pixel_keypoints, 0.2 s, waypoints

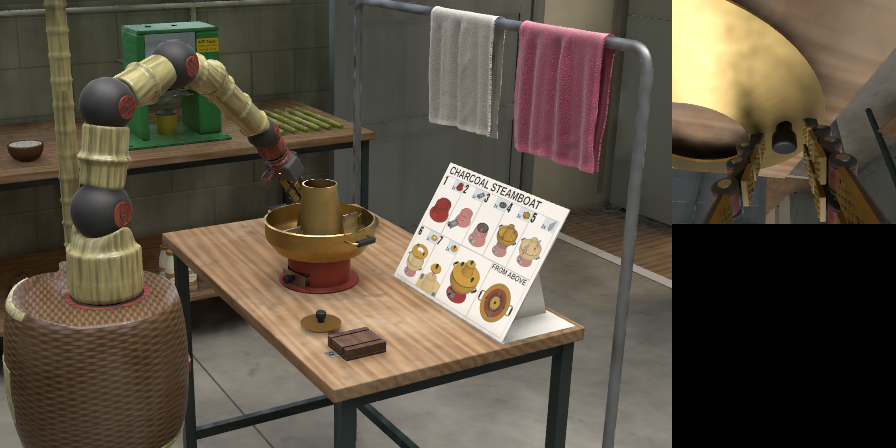R -80 -62 2710, 40 63 67, -73 -21 64, 37. Base. Camera 1620, 0 -95 -31

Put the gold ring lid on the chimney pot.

R453424500473467504469465496 B500500500
